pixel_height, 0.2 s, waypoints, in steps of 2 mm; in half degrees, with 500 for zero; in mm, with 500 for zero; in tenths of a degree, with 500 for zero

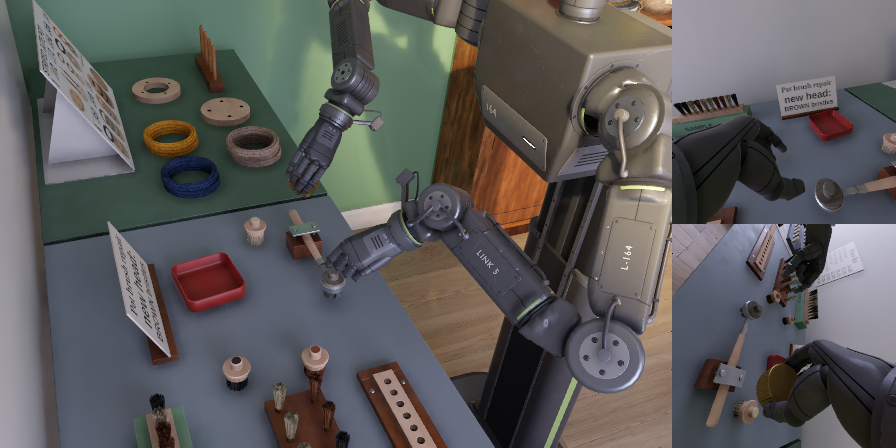R -17 696 1049, -45 89 11, -16 4 -99, 44, tips 13 13 104, 17 69 105, 3 69 106, -10 61 102, -23 64 92. L 55 706 834, -30 84 46, 84 0 54, 26, tips 13 -13 105, 13 -66 105, 5 -37 62, -8 -34 56, -18 -33 50. Base. Camera 1707, 3 60 80, 100 -6 0

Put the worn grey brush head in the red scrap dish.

R304173507502500505485t503544481i500471493m501484496r500498499l500501500 L343260486500504500501t500500500i500500500m500500500r500500500l500500500 B500500500
